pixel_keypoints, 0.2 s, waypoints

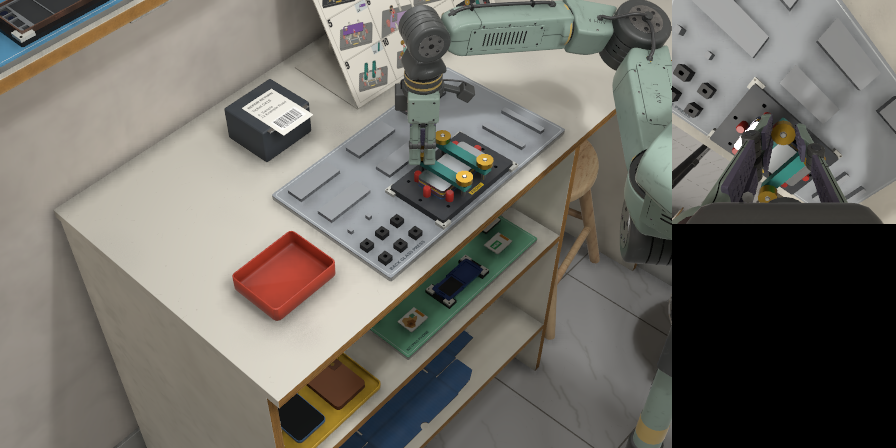R 151 -134 1690, 5 68 73, 3 -74 68, 28. Base. Camera 2080, -5 -68 -73

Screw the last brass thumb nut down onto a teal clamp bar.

R585307500582395504586377496
